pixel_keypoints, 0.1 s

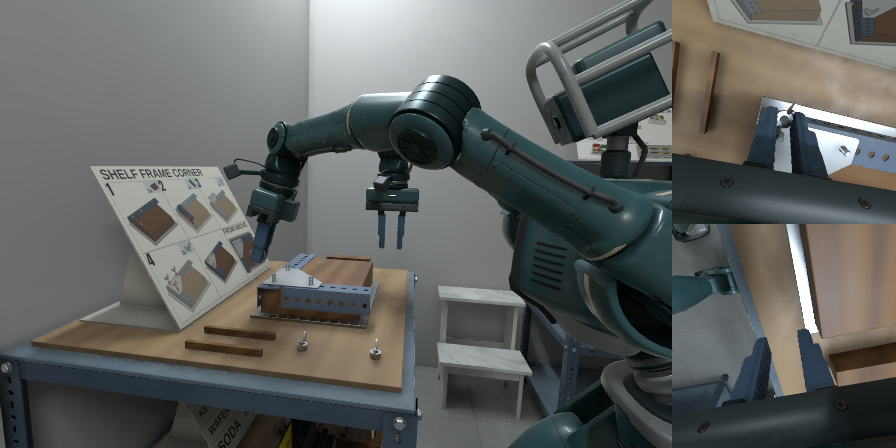R 121 42 864, -2 99 15, -98 -5 19, 27. L -140 55 716, -29 94 17, 17 -12 98, 14. Base. Camera 1133, 2 -99 -15

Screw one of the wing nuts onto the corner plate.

R555446500 L448450514430542498428546506 B500500500
